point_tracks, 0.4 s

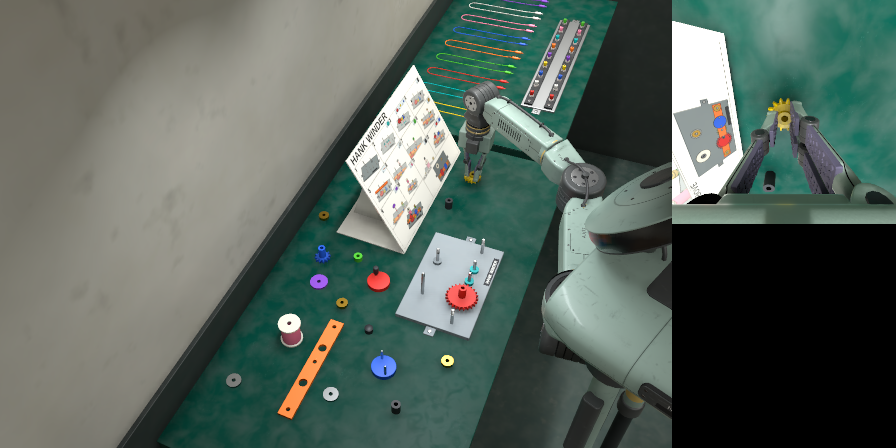R 376 -146 1936, 6 69 72, 90 27 -33, 15. Base. Camera 1361, -6 -68 -73
0: (475.8, 136.1, 1.849)
1: (465.8, 168.4, 1.941)
2: (478.1, 171.6, 1.930)
base: (0.000, 0.000, 0.000)

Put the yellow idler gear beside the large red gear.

0: (476.7, 138.8, 1.780)
1: (468.8, 172.8, 1.870)
2: (476.3, 174.6, 1.864)
